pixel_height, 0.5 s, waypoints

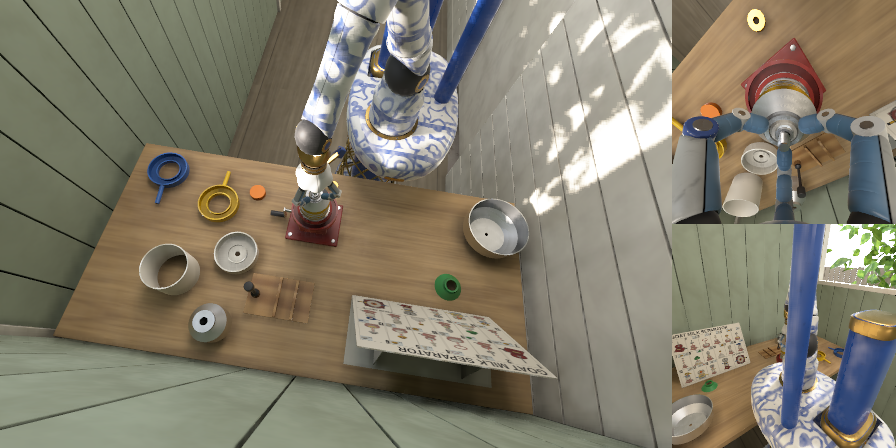R -12 748 398, 1 100 1, 25 1 -97, 36, tips 0 -27 132, 23 13 132, -22 13 132. Base. Camera 942, 6 92 39, 100 -6 0

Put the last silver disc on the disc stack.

R314196182500500500485t500502499i497499499m502498499 B500500500
